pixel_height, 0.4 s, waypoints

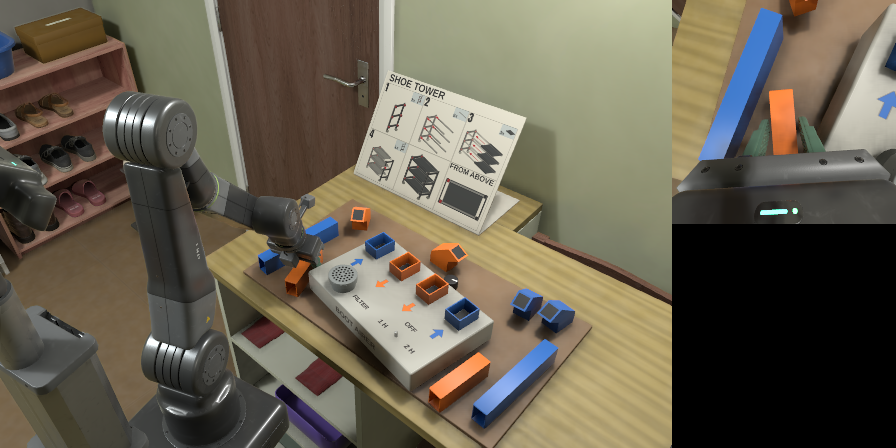R -108 916 1006, 18 91 38, 91 0 -42, 41. Base. Camera 956, -3 62 78, 100 5 0

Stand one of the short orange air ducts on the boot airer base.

R306262040500499500459
